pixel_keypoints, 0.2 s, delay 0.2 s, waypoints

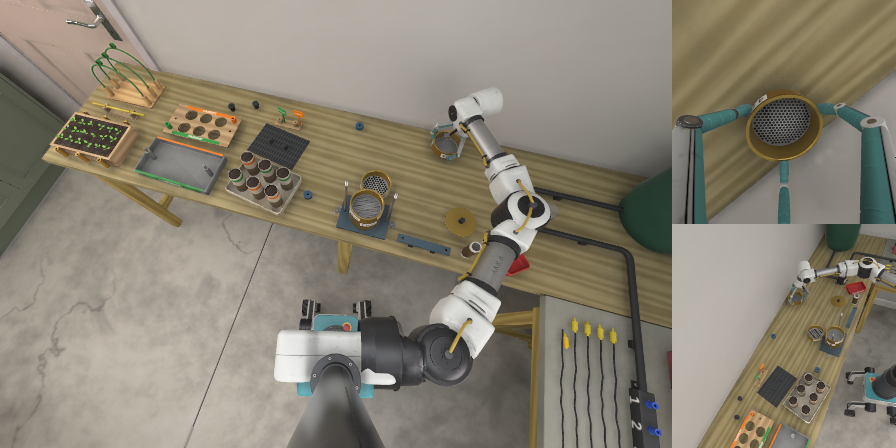R 447 -320 1111, 2 12 99, -4 -99 12, 109, tips 0 -59 199, 53 31 200, -54 32 199. Base. Camera 962, -1 -36 -93

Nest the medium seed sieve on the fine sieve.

R623349406611395417605351417t500514500i481489500m519489500 B500500500
